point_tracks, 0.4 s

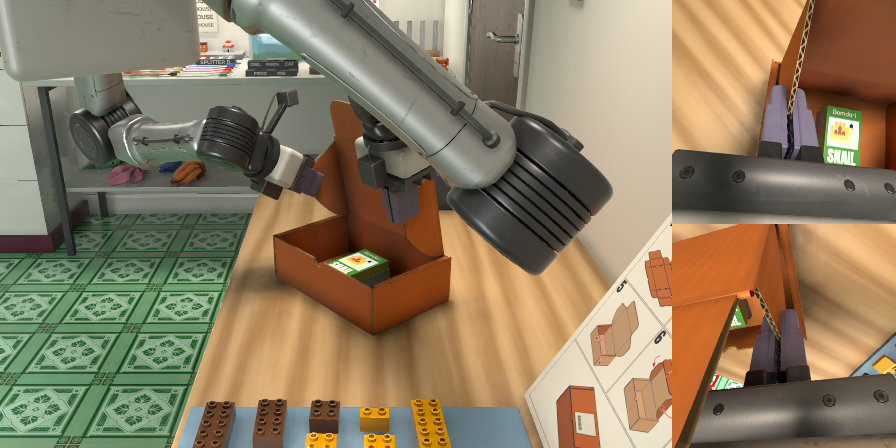R 89 -19 933, 19 84 50, 60 31 -74, 2. L -40 -65 1086, 63 30 71, 66 27 -70, 2. Base. Camera 510, -1 -92 -39
0: (388.4, 126.5, 0.873)
1: (396.1, 206.2, 0.941)
2: (407.2, 211.0, 0.925)
10: (254.0, 152.7, 1.001)
11: (313.8, 183.1, 1.079)
12: (304.9, 179.8, 1.094)
base: (0.000, 0.000, 0.000)

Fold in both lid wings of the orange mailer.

0: (349.2, 173.9, 0.854)
1: (381.2, 233.9, 0.937)
2: (391.2, 238.9, 0.922)
10: (234.1, 203.5, 1.006)
11: (302.6, 205.8, 1.079)
12: (294.7, 202.6, 1.093)
